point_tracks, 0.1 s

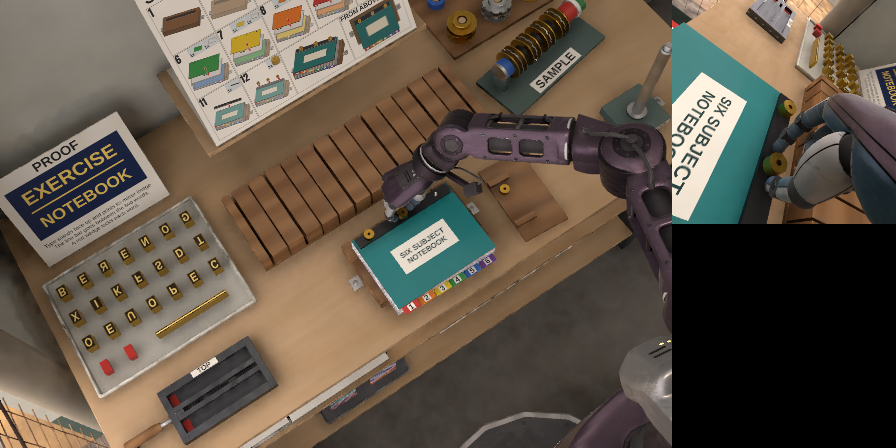R 118 -23 1436, 8 39 92, -92 38 -9, 9, tips 9 27 104, 17 59 105, 6 37 58, -8 34 53, -18 33 47. Base. Camera 1413, -9 -38 -92
0: (403.2, 179.4, 1.325)
1: (410.9, 206.4, 1.437)
2: (395.5, 212.8, 1.434)
3: (0.009, 0.027, 0.104)
4: (0.017, 0.059, 0.105)
5: (0.006, 0.037, 0.058)
6: (-0.008, 0.034, 0.053)
7: (-0.018, 0.033, 0.047)
base: (0.000, 0.000, 0.000)

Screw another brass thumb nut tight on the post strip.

0: (403.2, 179.4, 1.325)
1: (408.4, 207.4, 1.436)
2: (397.9, 211.8, 1.435)
3: (0.001, 0.034, 0.104)
4: (0.024, 0.052, 0.105)
